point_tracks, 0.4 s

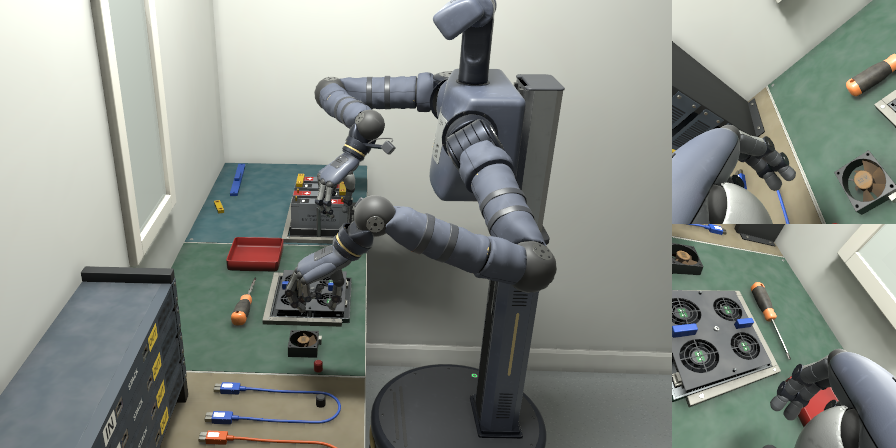R 4 -35 1693, 0 91 42, -83 24 -50, 29, tips 15 25 125, 23 69 126, 7 69 125, -10 40 66, -22 39 59. L -36 152 1320, 0 90 44, 100 2 -2, 42, tips 15 -19 124, 24 -75 126, 6 -75 125, -10 -41 66, -21 -39 59. Base. Camera 874, 0 -90 -45
0: (336.5, 162.9, 1.642)
1: (344.7, 206.7, 1.705)
2: (328.3, 211.2, 1.681)
3: (0.015, 0.025, 0.125)
4: (0.023, 0.069, 0.126)
5: (0.007, 0.069, 0.125)
6: (-0.010, 0.040, 0.066)
7: (-0.022, 0.039, 0.059)
10: (315.6, 247.1, 1.266)
11: (332.3, 302.6, 1.319)
12: (300.1, 302.0, 1.320)
13: (0.015, -0.019, 0.124)
14: (0.024, -0.075, 0.126)
15: (0.006, -0.075, 0.125)
16: (-0.010, -0.041, 0.066)
17: (-0.021, -0.039, 0.059)
base: (0.000, 0.000, 0.000)

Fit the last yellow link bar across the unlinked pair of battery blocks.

0: (314.0, 159.1, 1.692)
1: (325.3, 201.4, 1.758)
2: (304.0, 206.5, 1.728)
3: (0.015, 0.018, 0.125)
4: (0.023, 0.076, 0.125)
5: (0.007, 0.075, 0.125)
6: (-0.010, 0.041, 0.065)
7: (-0.021, 0.039, 0.059)
10: (315.6, 246.9, 1.267)
11: (332.4, 302.4, 1.319)
12: (300.0, 301.8, 1.321)
13: (0.015, -0.018, 0.125)
14: (0.024, -0.075, 0.125)
15: (0.007, -0.075, 0.125)
17: (-0.022, -0.039, 0.059)
